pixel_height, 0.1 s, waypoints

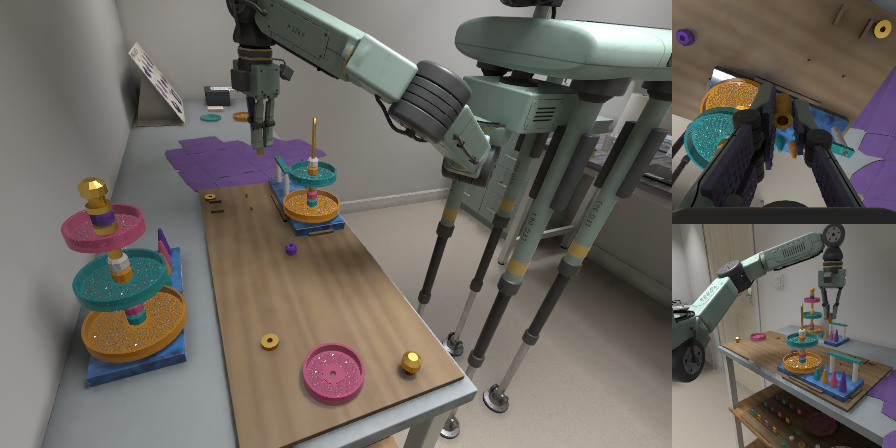R -147 241 710, 0 100 0, -71 0 70, 13. Base. Camera 450, 4 53 85, 100 -7 0

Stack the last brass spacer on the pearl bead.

R291105279500490499494 B500500500
